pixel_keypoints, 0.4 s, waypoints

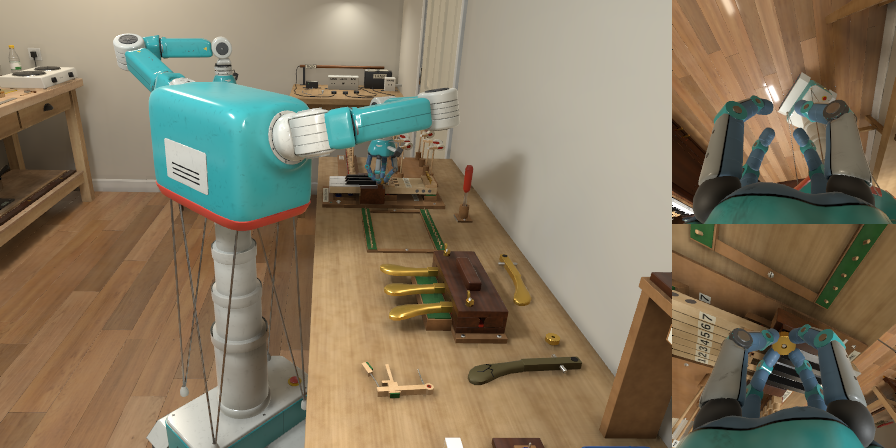R 137 -141 1585, -3 91 41, -95 -15 28, 20, tips 0 -17 123, 17 0 122, 0 16 123, -16 0 123. L -388 -400 1826, -2 91 42, 87 -20 46, 36, tips 0 25 123, 25 0 123, 0 -24 123, -25 0 123. Base. Camera 1460, 2 -91 -41

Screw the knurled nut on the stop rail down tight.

R546373500546431500540429500t500515492i479500488m500478487r521500488 L388279500399329501382332499t500500500i500500500m500500500r500500500
